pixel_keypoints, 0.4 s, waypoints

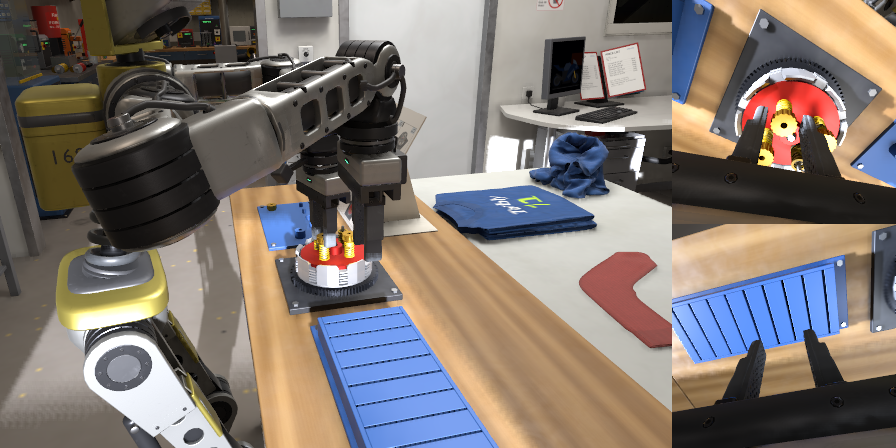R 39 23 653, 2 92 38, -23 -37 90, 40. L -22 21 920, 2 93 37, -50 -31 81, 33. Base. Camera 468, -2 -93 -37

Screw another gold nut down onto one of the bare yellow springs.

R530386500 L485418499472515481501517519 B500500500
